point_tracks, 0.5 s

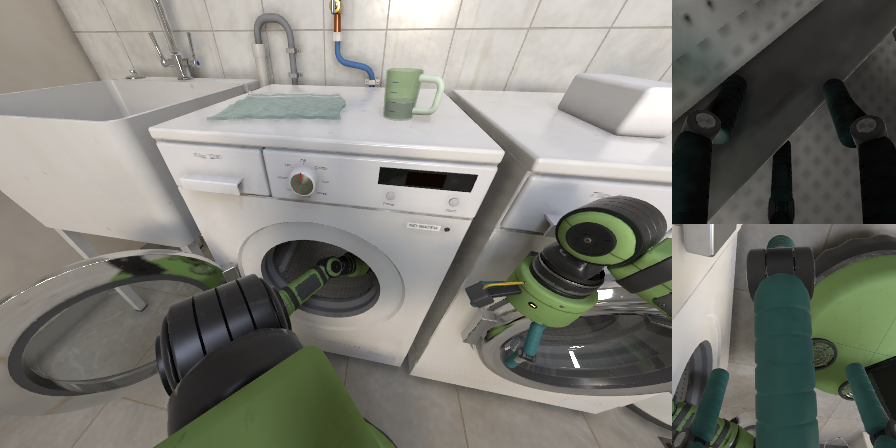R 293 184 388, 0 77 63, 56 52 -64, 102. L 157 132 829, 78 -1 63, -39 -79 47, 57. Camera 971, 0 -78 -63
0: (545.6, 288.2, 0.312)
1: (471.0, 302.6, 0.427)
2: (545.3, 361.5, 0.349)
10: (353.9, 262.5, 0.754)
11: (372.5, 249.9, 0.847)
12: (382.5, 268.0, 0.811)

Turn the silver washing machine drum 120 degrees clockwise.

0: (545.4, 288.2, 0.312)
1: (470.9, 302.5, 0.427)
2: (545.2, 361.4, 0.349)
10: (347.6, 266.5, 0.773)
11: (362.4, 256.4, 0.879)
12: (368.5, 275.6, 0.852)
